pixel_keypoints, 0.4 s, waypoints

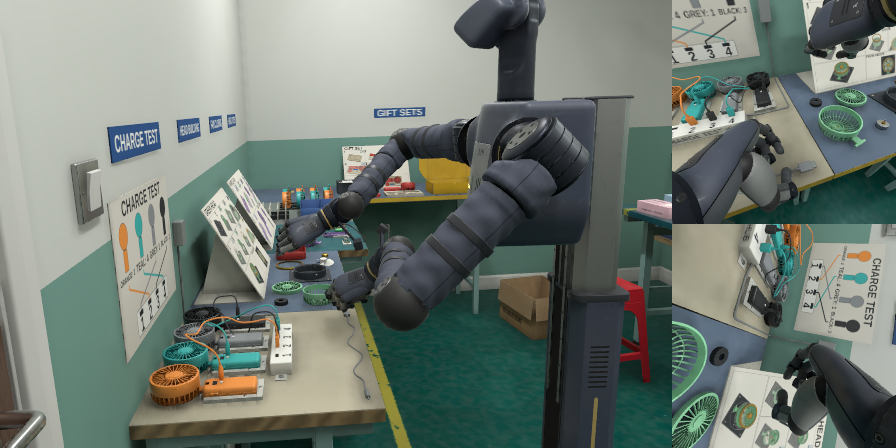R -141 76 1474, -63 48 61, -61 18 -77, 7, tips 17 31 106, 18 63 108, 6 43 74, -10 40 66, -21 39 59. L 28 198 1348, -3 72 69, 99 -5 9, 11, tips 18 -28 106, 18 -65 108, 7 -44 74, -10 -40 66, -21 -39 60. Base. Camera 521, -3 -98 -21

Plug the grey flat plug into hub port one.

R474509500451538502443542498i500500500m500500499r500500500l499500500 L511588531515632529505633530t500500500i500500500m500500500l500500499 B500500500
